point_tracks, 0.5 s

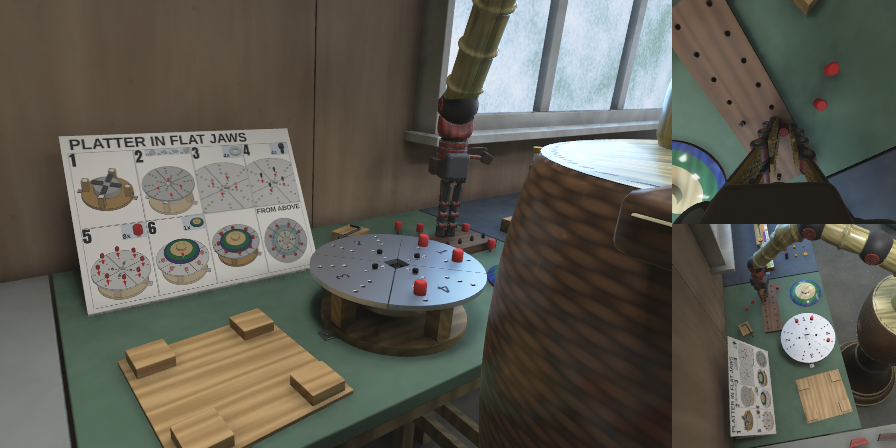R 255 6 1076, -4 95 32, -11 -32 94, 16. Camera 1202, 3 -95 -32
0: (448.5, 175.8, 1.038)
1: (445.2, 228.0, 1.059)
2: (440.1, 223.1, 1.093)

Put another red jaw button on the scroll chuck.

0: (449.5, 142.0, 0.993)
1: (446.8, 197.0, 1.015)
2: (440.8, 193.2, 1.047)
